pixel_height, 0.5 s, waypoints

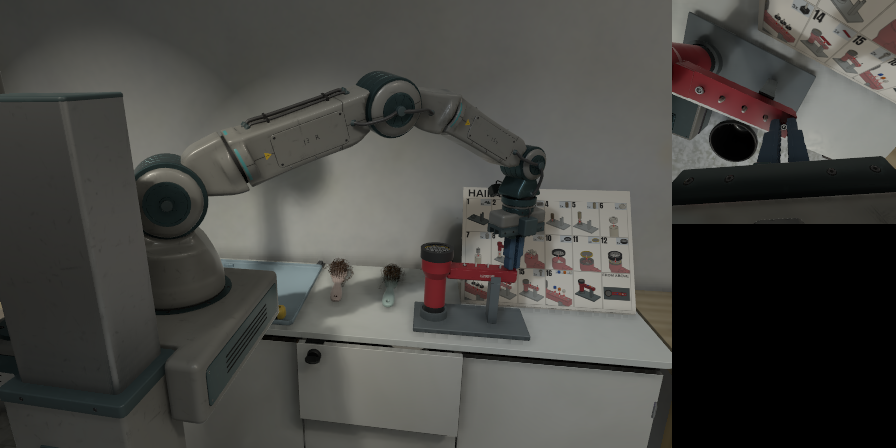R 379 403 957, 0 100 1, 94 -1 34, 7. Base. Camera 557, -1 31 95, 100 2 0

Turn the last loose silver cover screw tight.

R511262153500632501493 B500500500
